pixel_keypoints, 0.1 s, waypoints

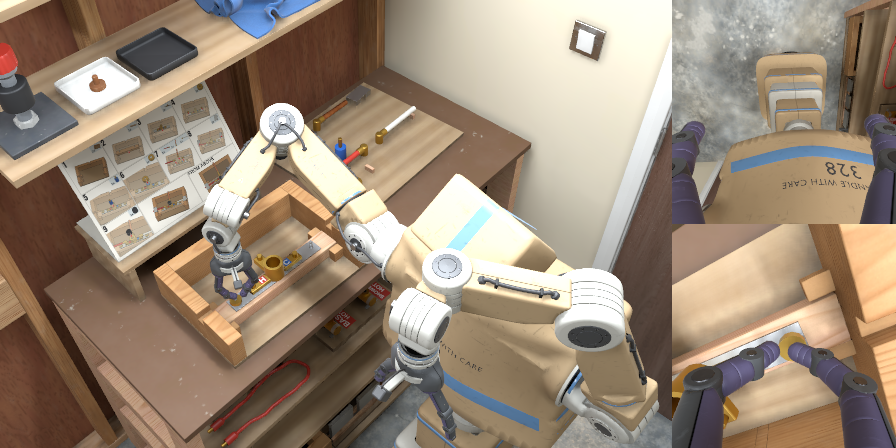R -229 162 1685, 5 67 74, -96 24 -16, 6, tips 0 -12 145, 0 11 146. L 126 287 1156, 5 67 74, -71 -50 50, 126, tips 0 75 146, 0 -74 147. Base. Camera 1446, -4 -67 -74

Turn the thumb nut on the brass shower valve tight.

R389551506410595508385605504t500481500i500520501 L580707500
